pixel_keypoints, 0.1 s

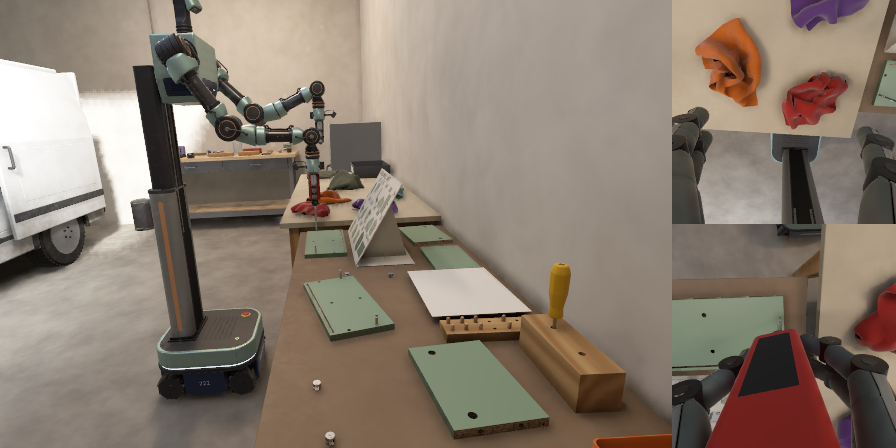R -89 -122 1607, 4 96 28, -6 -27 96, 36, tips 0 -31 144, 12 20 147, -12 25 145. L -75 -400 1869, 4 97 25, 5 25 -97, 126, tips 0 75 145, 12 -74 147, -12 -74 147. Base. Camera 458, -4 -97 -25

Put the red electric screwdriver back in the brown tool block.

R476410499478455504477452495t500531489i500469486m500484495 L482336500 B500500500
